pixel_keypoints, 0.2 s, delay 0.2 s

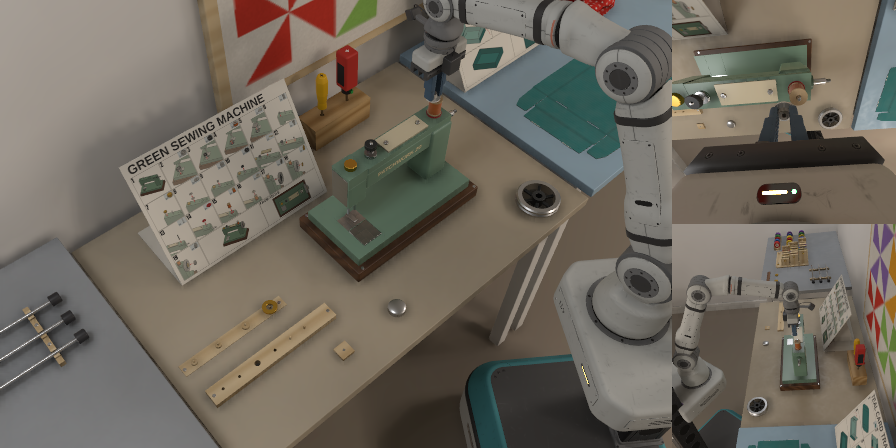R 205 -278 1446, 0 62 79, 76 -51 40, 15. Base. Camera 2079, 0 -61 -79

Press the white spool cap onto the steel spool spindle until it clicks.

R607220510597293511603286507 B500500500
